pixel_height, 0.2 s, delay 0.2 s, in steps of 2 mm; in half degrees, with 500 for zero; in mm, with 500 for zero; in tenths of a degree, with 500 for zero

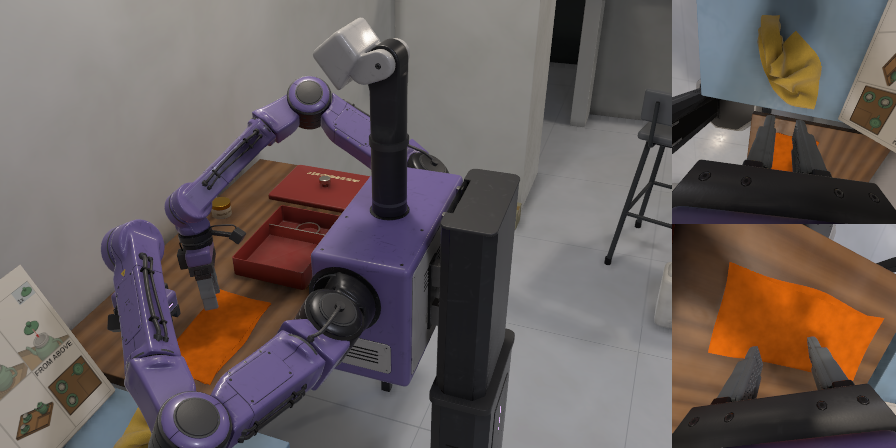R -308 954 1266, 11 98 -16, 11 -17 -98, 58. L -342 832 958, 0 100 0, -92 0 38, 24. Base. Camera 1803, -2 53 85, 100 5 0

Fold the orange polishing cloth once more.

R213301427513537505507 L155350486499500500500 B500500500
